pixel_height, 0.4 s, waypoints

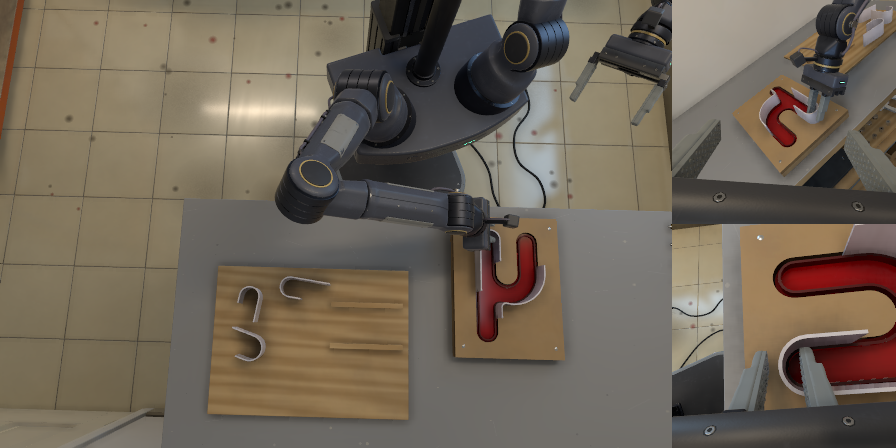R 360 1117 204, 55 83 -1, -4 1 -100, 27. L 515 864 401, -44 41 -80, -69 42 60, 110. Base. Camera 1181, 0 98 19, 100 0 0

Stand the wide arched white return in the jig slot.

R486232109500502500500 L605105316500500500500
